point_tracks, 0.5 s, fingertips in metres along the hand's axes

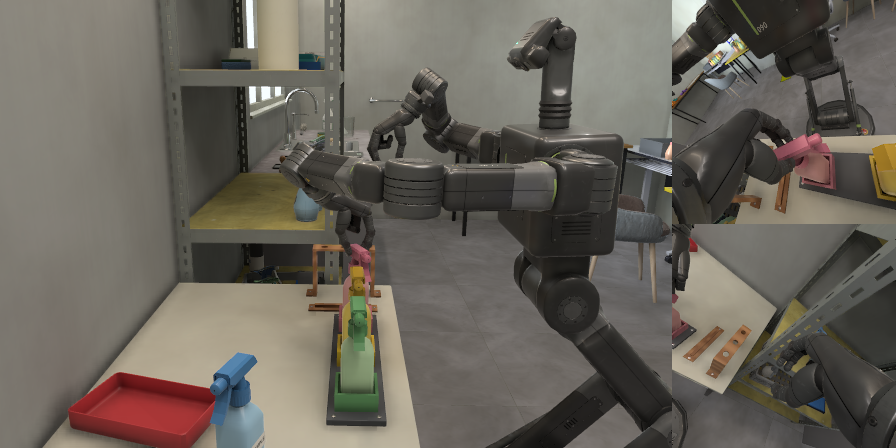R 137 -168 1479, 0 97 26, -100 -1 3, 27, tips 15 26 125, 24 68 125, 7 68 125, -10 40 66, -22 39 59. L 45 53 1220, 8 97 23, -88 18 -44, 18, tips 14 -29 124, 26 -61 126, 6 -63 125, -10 -43 56, -22 -42 51. Base. Camera 564, 0 -97 -26
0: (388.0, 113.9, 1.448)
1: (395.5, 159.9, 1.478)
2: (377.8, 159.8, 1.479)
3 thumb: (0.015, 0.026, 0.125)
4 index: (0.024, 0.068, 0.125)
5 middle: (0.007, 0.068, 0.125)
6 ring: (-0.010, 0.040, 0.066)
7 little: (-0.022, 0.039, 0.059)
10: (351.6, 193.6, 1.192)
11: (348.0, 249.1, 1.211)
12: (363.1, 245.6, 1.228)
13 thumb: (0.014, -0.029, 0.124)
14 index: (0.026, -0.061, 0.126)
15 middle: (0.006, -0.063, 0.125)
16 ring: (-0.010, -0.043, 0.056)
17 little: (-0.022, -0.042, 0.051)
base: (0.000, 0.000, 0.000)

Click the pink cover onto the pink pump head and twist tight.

0: (388.0, 114.0, 1.448)
1: (395.6, 160.0, 1.479)
2: (377.8, 159.9, 1.480)
4 index: (0.023, 0.068, 0.126)
5 middle: (0.006, 0.068, 0.125)
7 little: (-0.021, 0.039, 0.059)
10: (353.1, 194.1, 1.197)
11: (350.6, 248.5, 1.221)
12: (361.2, 248.1, 1.219)
13 thumb: (0.019, -0.068, 0.105)
14 index: (0.021, -0.041, 0.118)
15 middle: (0.005, -0.044, 0.116)
